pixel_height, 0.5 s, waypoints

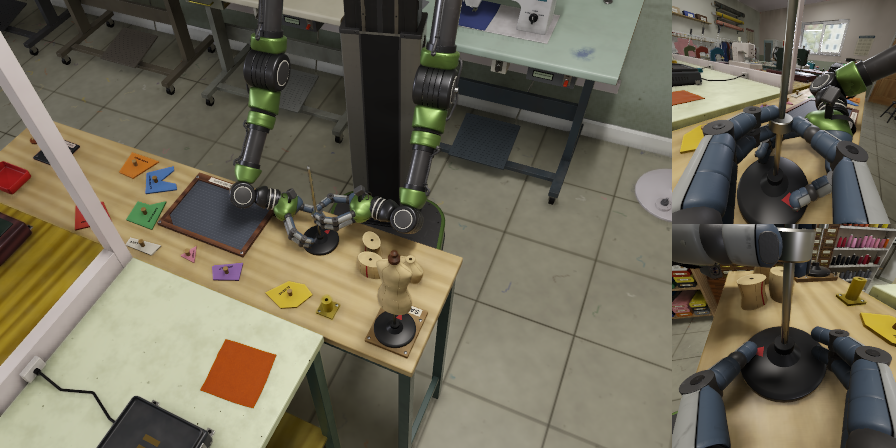R -157 1312 1033, 71 33 -62, -62 -13 -77, 60, tips 0 -39 146, 12 38 147, -12 38 147. L -145 1227 1031, -99 0 -16, -16 -1 99, 13, tips 0 16 144, 12 -13 145, -12 -14 145. Base. Camera 1338, -6 78 63, 100 8 0

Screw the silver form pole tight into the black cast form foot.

R317235010502501505507t500496501i500500499m500507500 L317215111499501499524t500516500i500481500m500483501 B500500500
